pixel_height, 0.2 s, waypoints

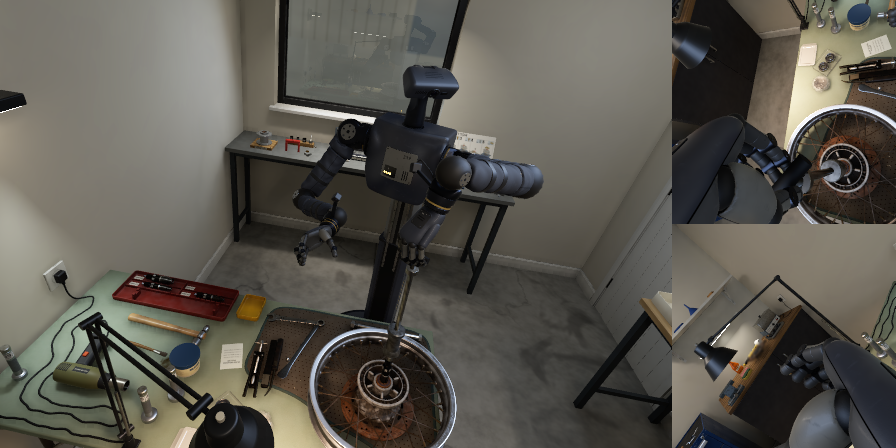R 22 677 875, 25 9 -96, -97 2 -25, 78, tips 15 0 124, 21 93 126, 4 93 125, -12 94 122, -28 95 107. L 249 531 721, 29 94 18, 80 -34 50, 9, tips 17 -35 123, 21 -60 125, 3 -60 125, -13 -54 121, -28 -56 110. Base. Camera 1157, 6 54 84, 99 -11 0

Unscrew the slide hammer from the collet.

R318254480500500500501t500499500i500500500m500500500r500500500l500500500 L414253627500448500491t502469485i499518492m501513495r501504498l500500500 B500500500
